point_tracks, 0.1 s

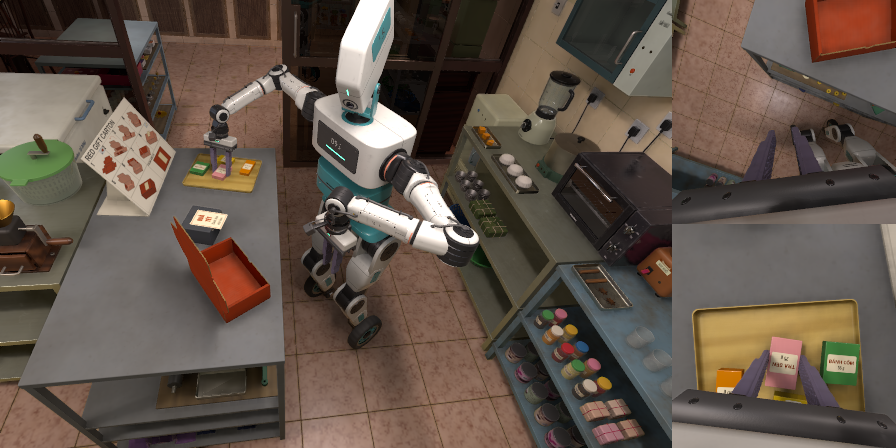R -501 -230 1634, -14 80 58, -96 -26 13, 53. L -15 123 1123, -10 69 71, -62 -60 50, 30. Base. Camera 1073, 9 -69 -71
0: (219.6, 145.1, 1.565)
1: (228.3, 172.4, 1.630)
2: (213.0, 168.4, 1.639)
10: (333.7, 237.2, 1.038)
11: (324.9, 258.4, 1.136)
12: (335.1, 269.3, 1.111)
base: (0.000, 0.000, 0.000)

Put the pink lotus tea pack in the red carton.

0: (219.0, 142.6, 1.555)
1: (227.6, 170.2, 1.619)
2: (212.6, 166.2, 1.629)
